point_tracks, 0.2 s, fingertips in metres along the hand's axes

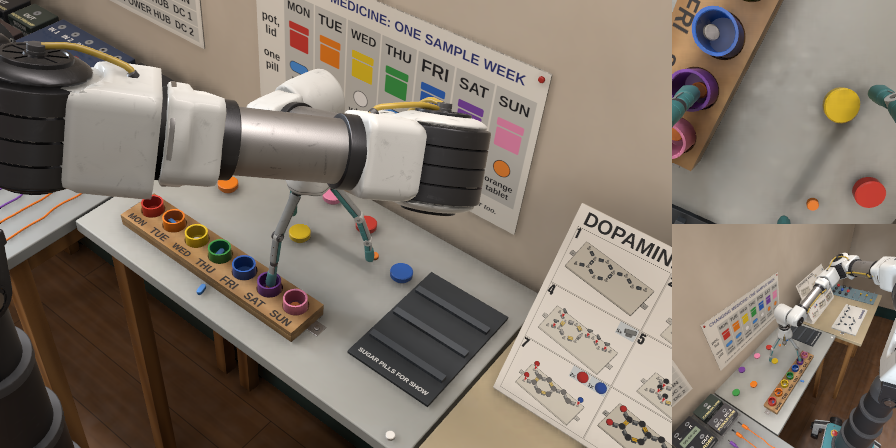R -41 40 1369, -2 73 68, 64 -52 57, 175, tips 0 -96 199, 84 48 199, -83 48 199. Base. Camera 1805, 2 -73 -68
0: (310.3, 192.1, 1.287)
1: (269.8, 280.0, 1.314)
2: (347.5, 216.9, 1.425)
3 thumb: (0.000, -0.096, 0.199)
4 index: (0.084, 0.048, 0.199)
5 middle: (-0.083, 0.048, 0.199)
base: (0.000, 0.000, 0.000)

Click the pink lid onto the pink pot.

0: (310.1, 195.5, 1.292)
1: (269.7, 283.0, 1.318)
2: (347.2, 219.7, 1.430)
4 index: (0.083, 0.048, 0.199)
5 middle: (-0.083, 0.047, 0.199)
